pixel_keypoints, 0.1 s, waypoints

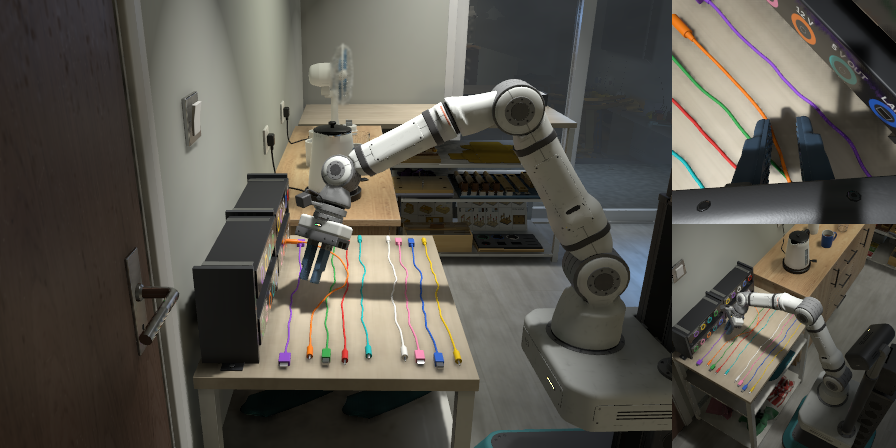R -54 108 1249, -29 96 -4, -78 -21 59, 20. Base. Camera 624, -1 -93 -36

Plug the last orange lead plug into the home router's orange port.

R486513456483604452465598447 B500500500
